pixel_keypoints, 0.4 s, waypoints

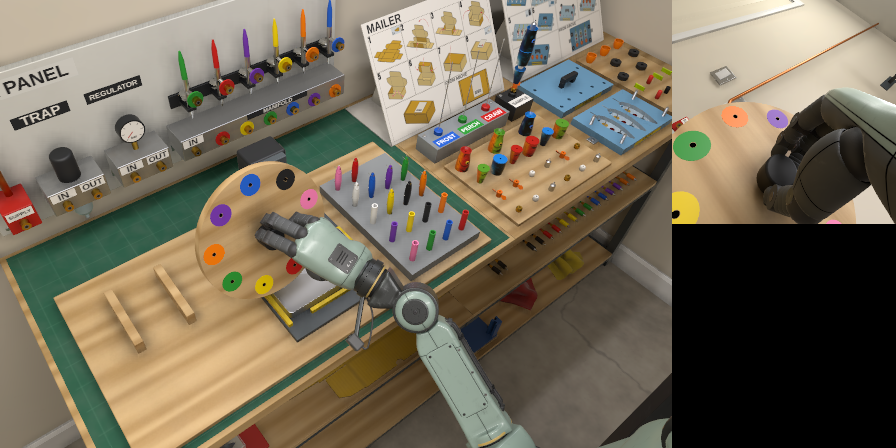R -103 24 964, -70 -25 67, -48 -53 -70, 29, tips 19 31 148, 31 80 150, 7 78 149, -13 51 67. Base. Camera 1732, 3 -67 -74

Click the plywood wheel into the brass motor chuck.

R515545552470506531461493538t505543483i497478493m500480491r500500500 B500500500
